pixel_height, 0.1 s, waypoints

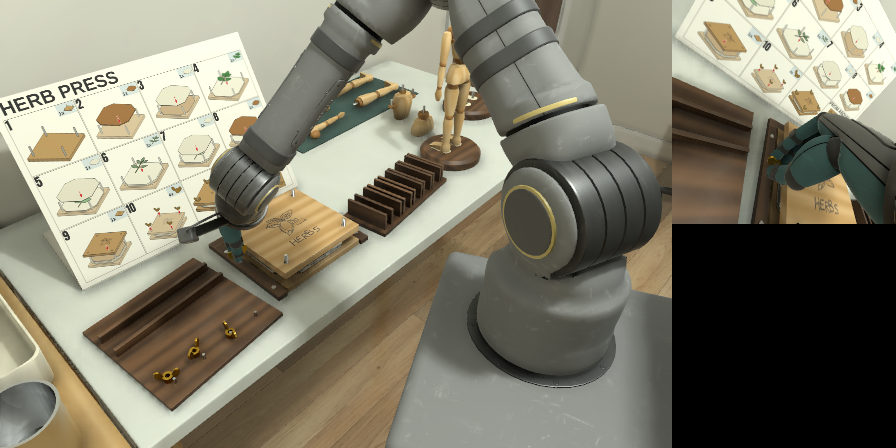R -161 522 610, 0 100 0, -36 0 93, 6, tips 12 29 104, 18 46 105, 4 48 105. Base. Camera 586, -2 61 79, 100 2 0

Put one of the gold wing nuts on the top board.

R232224080500510500494t502510497i500494498m500498499 B500500500
